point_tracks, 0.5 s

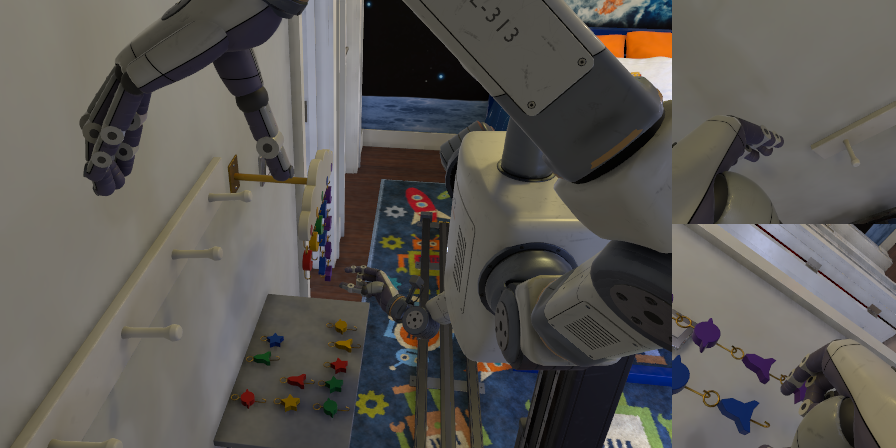R 29 135 1525, -98 -16 13, 19 -49 85, 32, tips 15 14 125, 15 79 125, 6 44 73, -10 40 62, -21 39 58. L -99 -43 440, 0 84 54, 100 0 0, 96, tips 15 12 123, 21 -106 124, 4 -106 125, -13 -107 122, -28 -104 102. Base. Camera 1120, 0 -85 -53
0: (394.0, 285.2, 1.510)
1: (344.8, 282.7, 1.503)
2: (348.5, 270.9, 1.547)
3: (0.015, 0.014, 0.125)
4: (0.015, 0.079, 0.125)
5: (0.006, 0.044, 0.073)
6: (-0.010, 0.040, 0.062)
7: (-0.021, 0.039, 0.058)
10: (174.6, -10.0, 0.376)
11: (278.1, 164.2, 0.440)
12: (118.0, 163.8, 0.440)
13: (0.015, 0.012, 0.123)
14: (0.021, -0.106, 0.124)
15: (0.004, -0.106, 0.125)
16: (-0.013, -0.107, 0.122)
17: (-0.028, -0.104, 0.102)
base: (0.000, 0.000, 0.000)

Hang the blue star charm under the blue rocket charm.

0: (395.0, 290.7, 1.480)
1: (347.0, 303.6, 1.499)
2: (351.1, 291.2, 1.543)
3: (0.015, 0.014, 0.124)
5: (0.006, 0.043, 0.075)
6: (-0.010, 0.040, 0.066)
7: (-0.021, 0.039, 0.059)
10: (172.5, -9.4, 0.376)
11: (276.4, 164.6, 0.440)
12: (116.4, 164.4, 0.441)
